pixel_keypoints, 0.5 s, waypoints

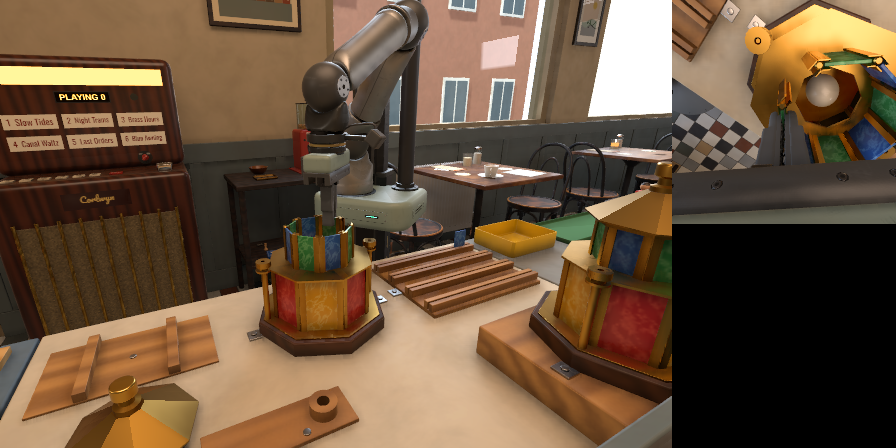R -12 -10 641, 2 95 32, -33 31 -89, 2. Base. Camera 362, -2 -95 -32

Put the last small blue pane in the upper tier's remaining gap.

R491392501496487510490496491 B500500500
